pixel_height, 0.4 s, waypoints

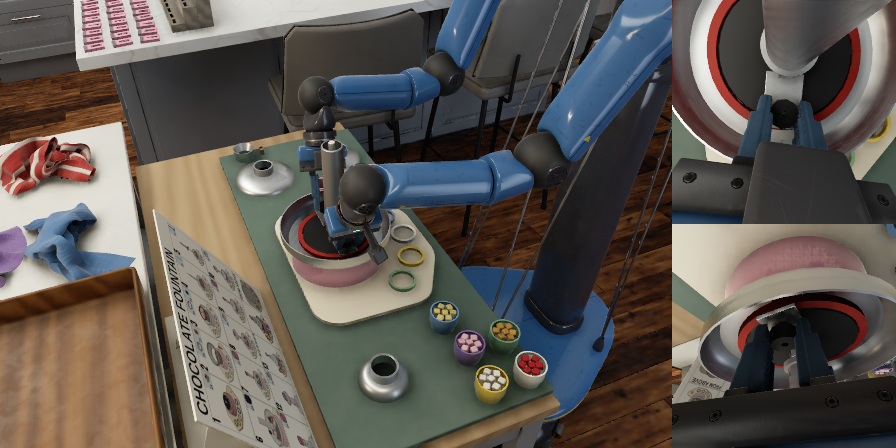R -46 717 920, 5 89 -46, 99 0 11, 24. L -3 718 804, -13 89 45, 96 -1 29, 24. Base. Camera 835, -2 64 76, 100 3 0

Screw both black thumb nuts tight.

R325203118500592500476 L343240117500592501476 B500500500
